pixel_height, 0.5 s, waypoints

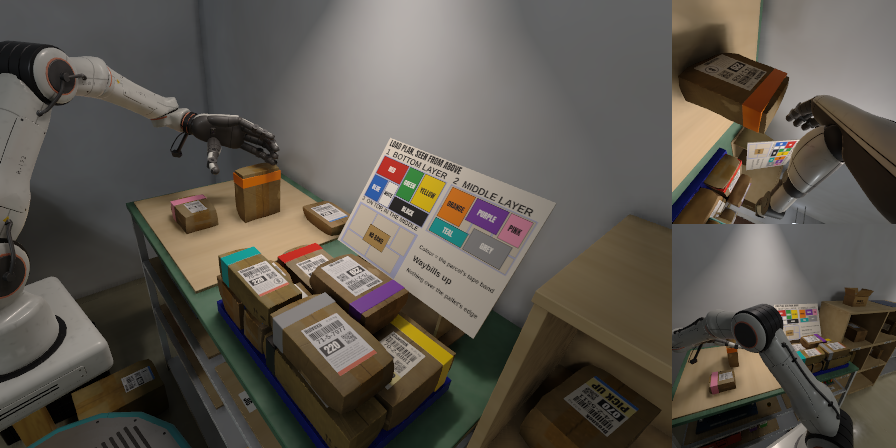R -226 405 984, 60 32 -74, 77 2 63, 136, tips 22 -24 171, 30 156 172, 5 157 173, -18 157 169, -40 154 141. Base. Camera 625, 4 51 86, 100 -8 0

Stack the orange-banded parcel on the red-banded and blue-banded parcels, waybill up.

R243152213491496491500t500500500i500500500m500500500r500500500l500500500 B500500500
